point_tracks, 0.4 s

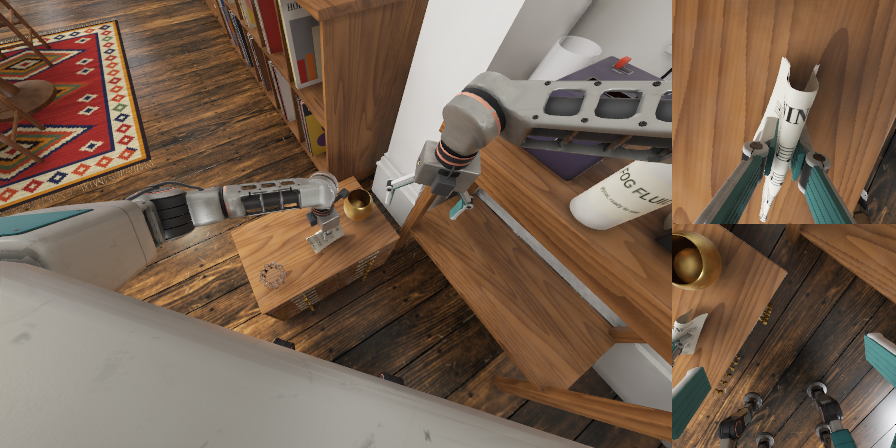R 207 -39 555, 0 46 89, 96 24 -12, 144. L -38 33 808, 0 46 89, 51 77 -39, 14. Camera 1122, 0 -46 -89
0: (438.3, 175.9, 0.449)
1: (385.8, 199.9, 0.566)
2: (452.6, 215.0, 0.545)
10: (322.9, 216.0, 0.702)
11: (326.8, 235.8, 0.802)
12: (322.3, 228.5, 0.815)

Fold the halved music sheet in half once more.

0: (438.2, 176.1, 0.450)
1: (385.7, 200.1, 0.566)
2: (452.4, 215.2, 0.546)
10: (322.9, 215.8, 0.700)
11: (326.2, 234.6, 0.802)
12: (323.0, 229.4, 0.811)
